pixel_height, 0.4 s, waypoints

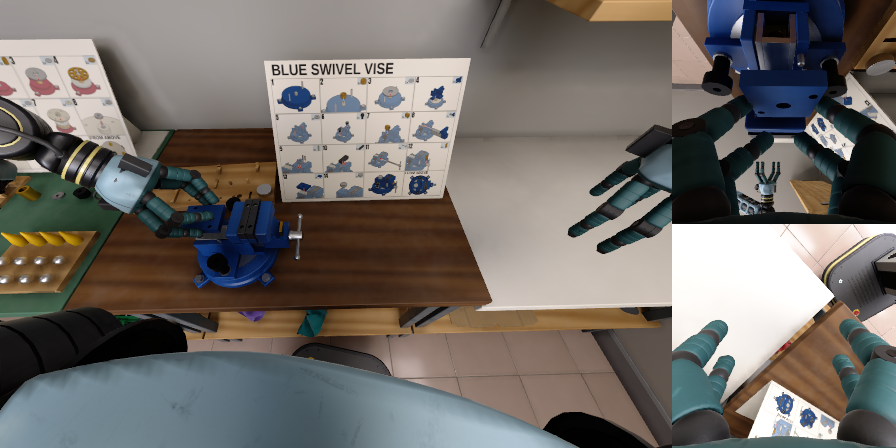R 407 275 202, 0 100 0, -72 0 -69, 96, tips 19 -56 131, 19 56 131, -19 56 131, -19 -57 131. L -234 317 240, 66 75 4, -6 0 100, 51, tips 19 33 131, 19 -34 131, -19 -17 129, -19 18 129. Base. Camera 455, 0 83 56, 100 0 0

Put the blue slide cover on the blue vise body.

R603214180500500500501t500500500i500501500m500500500r500500500 L208219123500503499486t500496500i501508499m500491502r500509502 B500500500
